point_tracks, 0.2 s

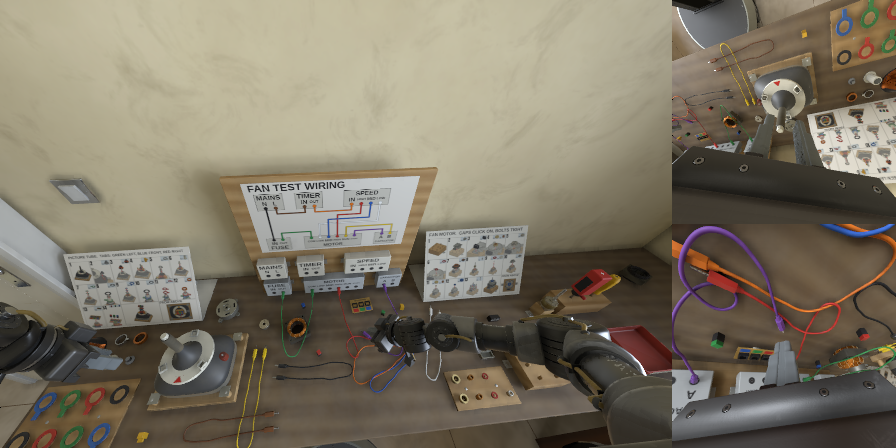R 124 375 782, -43 35 83, -66 50 -56, 0. L -469 277 459, 9 61 79, -91 -27 31, 28. Base. Camera 864, 0 -75 -67
0: (392.5, 332.1, 0.683)
1: (372.0, 328.1, 0.788)
2: (368.7, 332.6, 0.777)
10: (40.9, 348.2, 0.365)
11: (99.6, 352.9, 0.467)
12: (113.6, 363.5, 0.452)
base: (0.000, 0.000, 0.000)

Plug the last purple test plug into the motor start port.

0: (386.5, 328.1, 0.697)
1: (367.1, 324.8, 0.802)
2: (363.9, 329.0, 0.791)
10: (40.7, 348.2, 0.365)
11: (99.5, 352.9, 0.467)
12: (113.5, 363.5, 0.452)
